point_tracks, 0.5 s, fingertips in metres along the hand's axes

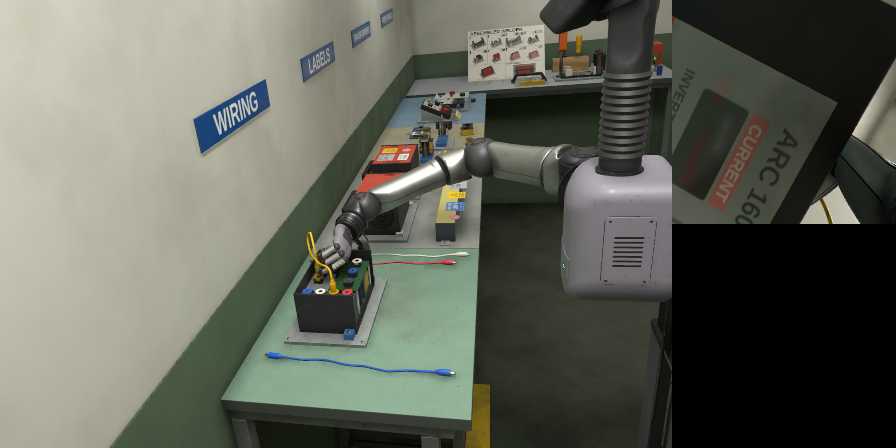R -44 99 1205, -81 59 -7, 27 27 -92, 0, tips 13 29 90, 15 47 92, 6 38 53, -8 36 47. Base. Camera 1523, -12 -91 -40
0: (359.6, 236.6, 1.213)
1: (312.8, 268.4, 1.214)
2: (315.1, 271.7, 1.195)
3 thumb: (0.013, 0.029, 0.090)
4 index: (0.015, 0.047, 0.092)
5 middle: (0.006, 0.038, 0.053)
6 ring: (-0.008, 0.036, 0.047)
base: (0.000, 0.000, 0.000)

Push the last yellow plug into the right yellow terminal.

0: (359.9, 242.9, 1.226)
1: (313.6, 274.3, 1.227)
2: (315.8, 277.5, 1.208)
3 thumb: (0.019, 0.054, 0.071)
4 index: (0.021, 0.024, 0.072)
